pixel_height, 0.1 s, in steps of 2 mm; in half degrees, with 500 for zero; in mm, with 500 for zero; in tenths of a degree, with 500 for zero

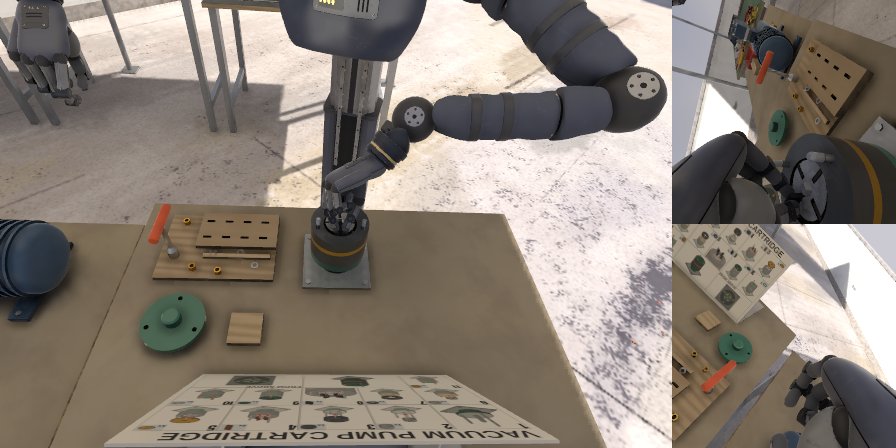R -397 340 553, 0 100 0, 20 0 -98, 16, tips 17 25 107, 18 68 108, 6 44 74, -10 40 66, -22 39 59. L 41 506 446, -2 88 -48, 100 3 2, 0, tips 15 -39 124, 16 -56 125, 6 -44 66, -10 -41 59, -21 -41 53. Base. Camera 1490, 5 75 66, 100 -6 0

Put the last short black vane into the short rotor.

R080097575500500500499t500500500i500500500m500500500r500500500l500500500 L340224492t500503500i500497500m500500500r500500500l501500501 B500500500
